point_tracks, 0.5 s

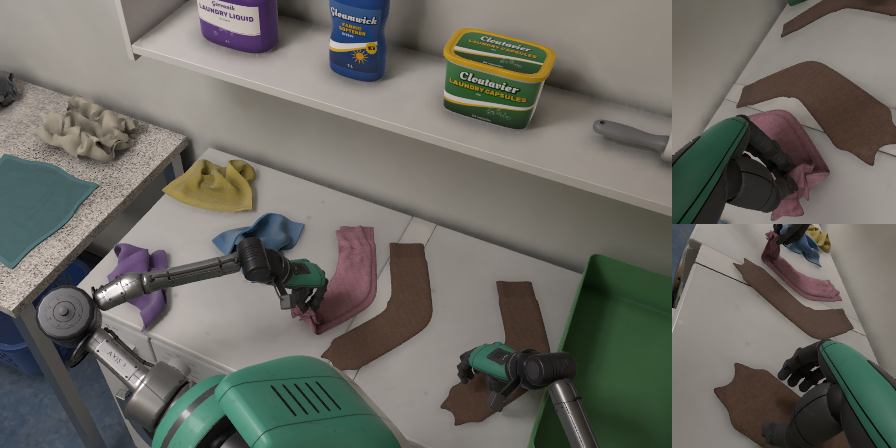R 272 314 1312, -1 68 73, -61 -58 54, 49, tips 15 15 124, 21 78 126, 4 79 125, -12 79 121, -27 81 109. L -54 171 1429, -1 69 72, -87 35 -34, 0, tips 14 -37 124, 21 -52 126, 5 -51 125, -13 -47 122, -28 -49 109. Base. Camera 2066, 0 -69 -72
0: (488.6, 353.2, 1.224)
1: (490.9, 400.6, 1.293)
2: (465.0, 375.0, 1.330)
3: (0.015, 0.015, 0.124)
4: (0.021, 0.078, 0.126)
5: (0.004, 0.079, 0.125)
6: (-0.012, 0.079, 0.121)
7: (-0.027, 0.081, 0.109)
10: (307.7, 268.5, 1.342)
11: (304.8, 307.5, 1.426)
12: (313.3, 303.8, 1.433)
13: (0.014, -0.037, 0.124)
14: (0.021, -0.052, 0.126)
15: (0.005, -0.051, 0.125)
16: (-0.013, -0.047, 0.122)
17: (-0.028, -0.049, 0.109)
base: (0.000, 0.000, 0.000)

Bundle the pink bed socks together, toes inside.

0: (488.6, 353.3, 1.225)
1: (491.0, 400.8, 1.293)
2: (464.9, 374.9, 1.331)
4: (0.021, 0.079, 0.125)
5: (0.004, 0.078, 0.125)
7: (-0.028, 0.080, 0.109)
10: (312.9, 260.5, 1.342)
11: (310.1, 300.3, 1.425)
12: (318.2, 295.9, 1.433)
13: (0.020, -0.076, 0.104)
14: (0.019, -0.028, 0.114)
15: (0.005, -0.040, 0.120)
17: (-0.027, -0.049, 0.109)
